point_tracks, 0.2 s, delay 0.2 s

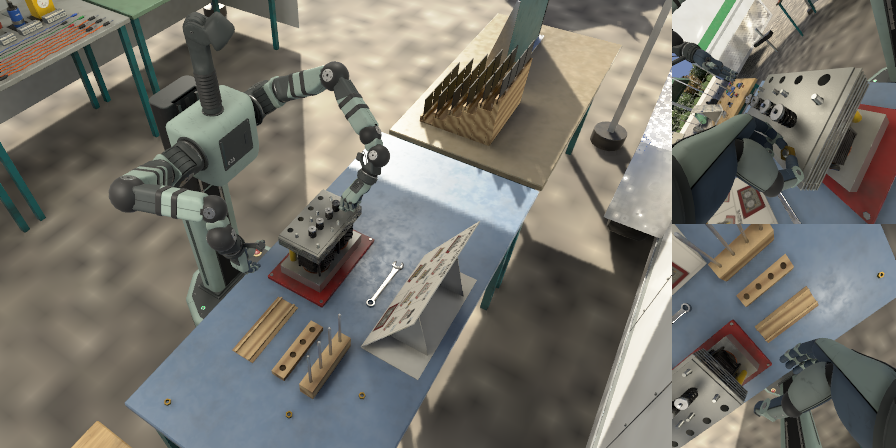R -215 85 1482, 45 -22 86, -27 89 37, 60, tips 12 3 105, 17 75 106, 3 76 105, -11 76 102. L 49 -48 1712, 2 68 73, 78 -47 42, 6, tips 16 -25 91, 15 -51 91, 5 -37 53, -8 -35 48. Base. Camera 1428, -1 -68 -74
0: (230.9, 265.9, 1.378)
1: (260.9, 240.9, 1.467)
2: (254.7, 265.9, 1.496)
3: (0.012, 0.003, 0.105)
4: (0.017, 0.075, 0.106)
5: (0.003, 0.076, 0.105)
6: (-0.011, 0.076, 0.102)
10: (350.4, 180.6, 1.624)
11: (353.2, 206.3, 1.717)
12: (347.1, 210.0, 1.706)
13: (0.016, -0.025, 0.091)
14: (0.015, -0.051, 0.091)
15: (0.005, -0.037, 0.053)
16: (-0.008, -0.035, 0.048)
base: (0.000, 0.000, 0.000)

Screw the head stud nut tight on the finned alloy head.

0: (230.9, 266.0, 1.378)
1: (260.9, 240.8, 1.467)
2: (254.7, 266.0, 1.496)
3: (0.012, 0.002, 0.105)
6: (-0.011, 0.077, 0.102)
10: (350.5, 181.1, 1.623)
11: (353.8, 206.5, 1.717)
12: (346.7, 210.4, 1.706)
13: (0.016, -0.023, 0.091)
14: (0.015, -0.052, 0.091)
